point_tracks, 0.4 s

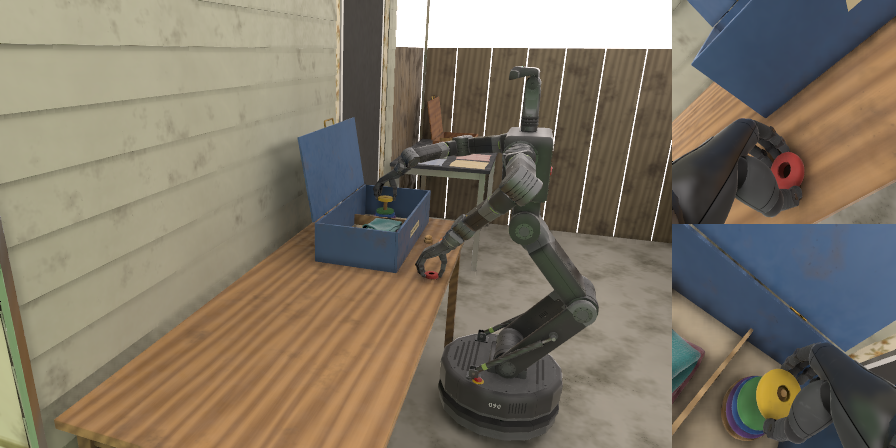R 237 -127 2487, 0 95 31, -94 -11 33, 66, tips 14 8 125, 21 88 126, 4 90 126, -13 84 122, -28 85 109. L 354 180 1934, 0 95 32, 94 11 -33, 45, tips 15 -18 124, 21 -77 125, 4 -78 125, -13 -71 121, -28 -74 109. Base. Camera 1572, 1 -95 -31
0: (385.8, 171.4, 2.450)
1: (393.7, 197.1, 2.473)
2: (376.2, 195.4, 2.501)
3: (0.014, 0.008, 0.125)
4: (0.021, 0.088, 0.126)
5: (0.004, 0.090, 0.126)
6: (-0.013, 0.084, 0.122)
7: (-0.028, 0.085, 0.109)
10: (433.1, 241.3, 1.896)
11: (439.8, 273.2, 1.923)
12: (422.3, 270.6, 1.944)
13: (0.015, -0.018, 0.124)
14: (0.021, -0.077, 0.125)
15: (0.004, -0.078, 0.125)
16: (-0.013, -0.071, 0.121)
17: (-0.028, -0.074, 0.109)
base: (0.000, 0.000, 0.000)

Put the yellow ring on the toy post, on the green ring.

0: (385.5, 178.0, 2.459)
1: (392.0, 203.3, 2.485)
2: (377.5, 201.9, 2.508)
3: (0.014, 0.024, 0.124)
4: (0.019, 0.079, 0.126)
5: (0.005, 0.082, 0.125)
10: (433.1, 241.3, 1.896)
11: (437.8, 272.9, 1.925)
12: (424.4, 270.9, 1.942)
13: (0.016, -0.030, 0.122)
14: (0.021, -0.069, 0.124)
15: (0.004, -0.073, 0.124)
16: (-0.013, -0.072, 0.121)
17: (-0.027, -0.074, 0.109)
